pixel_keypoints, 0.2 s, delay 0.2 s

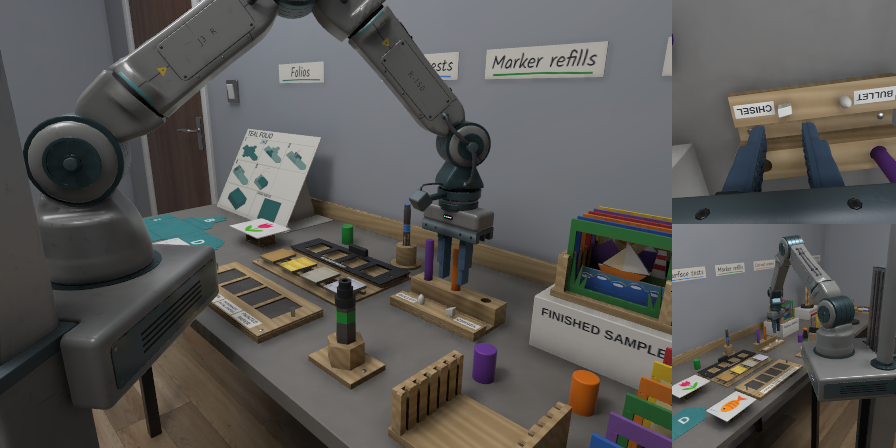R 203 86 803, 1 96 29, -62 -23 75, 28. Base. Camera 422, -2 -96 -29

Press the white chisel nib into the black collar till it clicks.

R618505514626609515603595513 B500500500
